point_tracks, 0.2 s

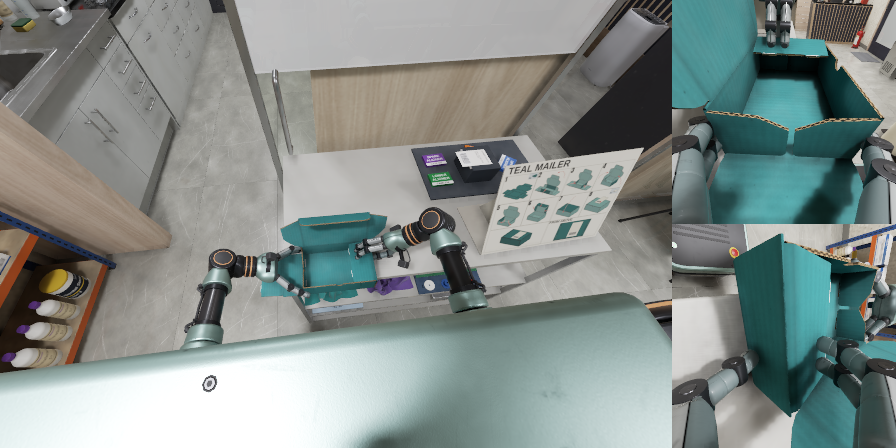R 98 98 759, -68 42 60, -73 -27 -63, 56, tips 0 -34 145, 12 39 146, -12 39 146. L -96 138 756, 92 10 39, 11 87 -49, 126, tips 0 81 142, 12 -67 149, -12 -66 148. Base. Head -7 60. Camera 754, 0 -50 -87
0: (398.4, 239.5, 0.687)
1: (373.9, 256.5, 0.782)
2: (358.2, 251.8, 0.735)
3: (0.000, -0.034, 0.145)
4: (0.012, 0.039, 0.146)
5: (-0.012, 0.039, 0.146)
10: (264.5, 266.0, 0.709)
11: (305.3, 290.8, 0.720)
12: (303.1, 245.8, 0.791)
13: (0.000, 0.081, 0.142)
14: (0.012, -0.067, 0.149)
15: (-0.012, -0.066, 0.148)
base: (0.000, 0.000, 0.000)
head: (-0.121, 1.052)

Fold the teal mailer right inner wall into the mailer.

0: (396.9, 239.9, 0.689)
1: (372.4, 256.6, 0.782)
2: (359.7, 253.4, 0.746)
3: (0.000, -0.033, 0.145)
4: (0.012, 0.034, 0.146)
5: (-0.012, 0.033, 0.146)
10: (264.9, 265.8, 0.710)
11: (305.5, 289.1, 0.723)
12: (303.5, 247.4, 0.790)
13: (0.000, 0.058, 0.150)
14: (0.012, -0.048, 0.153)
15: (-0.012, -0.040, 0.152)
